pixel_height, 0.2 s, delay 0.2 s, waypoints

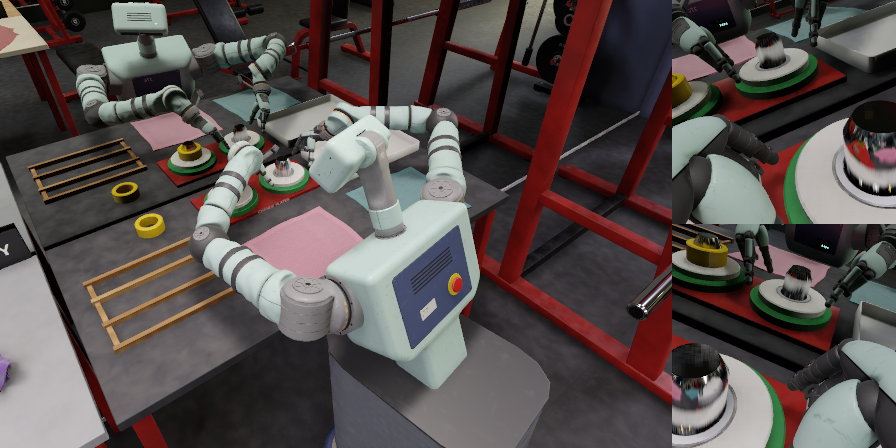R -123 770 1289, -40 87 -29, -59 0 81, 55, tips 7 -7 103, 10 84 105, 5 37 55. L -231 782 1204, 39 87 31, 62 0 -78, 56, tips 9 7 104, 10 -87 104, 5 -37 54. Base. Camera 840, -1 63 78, 100 1 0

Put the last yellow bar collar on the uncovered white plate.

R305143121499500500506t505497500i502505499m500500506 L251168098500500500502t503503499i502498499m500500507 B500500500
